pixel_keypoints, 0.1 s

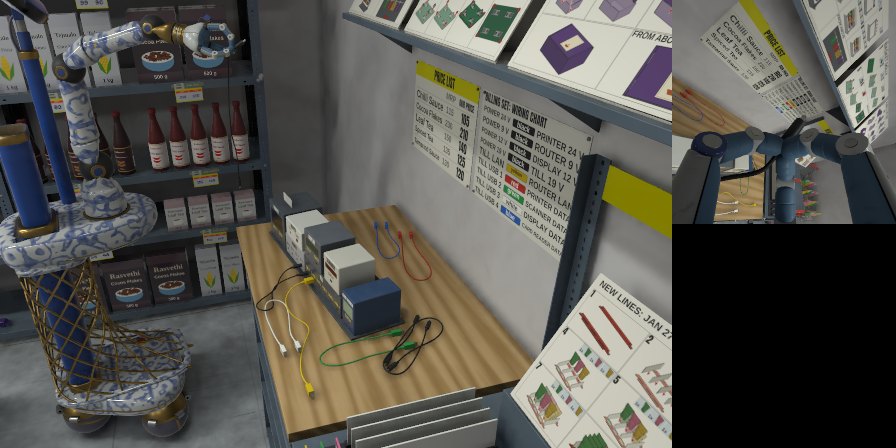R -295 -515 1550, 97 25 -6, -5 -3 -100, 0, tips 0 -9 134, 5 3 132, -8 6 134. Base. Camera 1790, -2 -89 -46

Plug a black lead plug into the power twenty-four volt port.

R352218483391239483391237489t500508494i492495494m510493491 B500500500
